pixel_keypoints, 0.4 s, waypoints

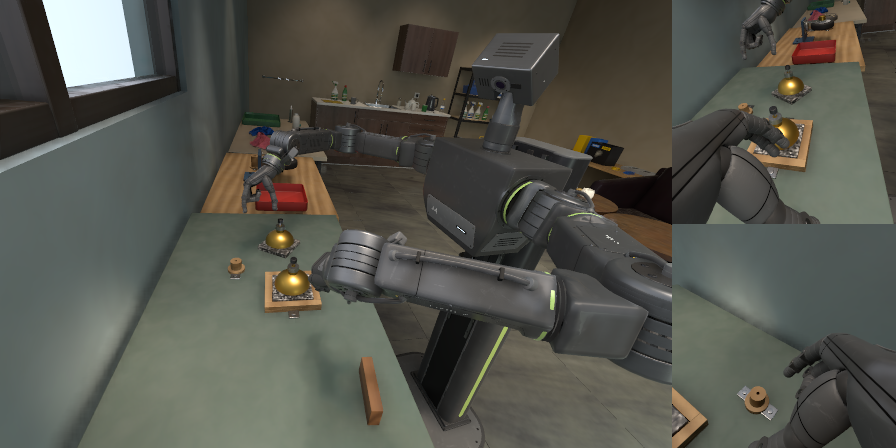R -203 -44 803, 12 99 0, -90 11 -42, 45, tips 12 0 104, 13 78 105, 6 37 62, -8 34 55, -18 33 50. L 15 113 557, 26 63 73, 70 40 -59, 66, tips 13 0 104, 20 -79 105, 5 -79 106, -8 -34 55, -18 -33 50. Base. Camera 512, 11 -88 -46

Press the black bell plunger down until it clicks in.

done
